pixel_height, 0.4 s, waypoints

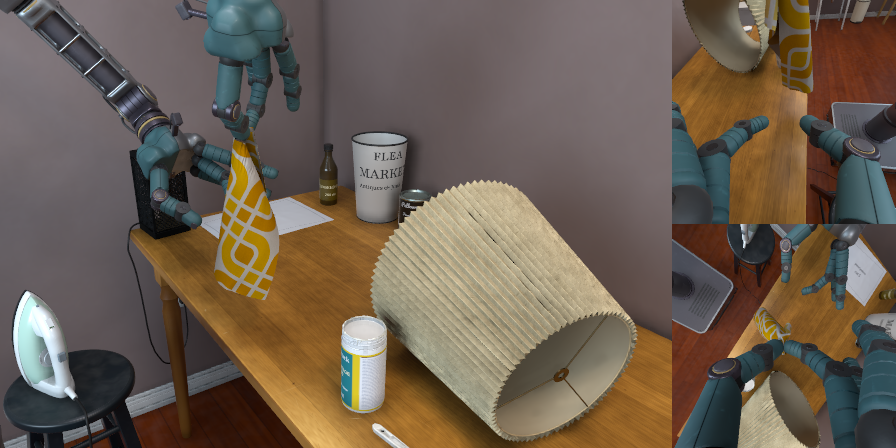R -158 217 990, -11 95 30, 35 -24 90, 0, tips 0 -15 231, 37 125 232, 0 12 233, -37 125 232. L -271 441 1147, 58 55 -60, -76 9 -65, 53, tips 0 43 232, 37 -164 207, 0 -39 235, -37 -164 207. Camera 662, 0 38 92, 100 0 0

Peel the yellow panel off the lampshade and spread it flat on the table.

R245122445500465501500t500523489i500500500m500465482r500500500 L211213221497504501503t500501500i500500500m500498500r500500500
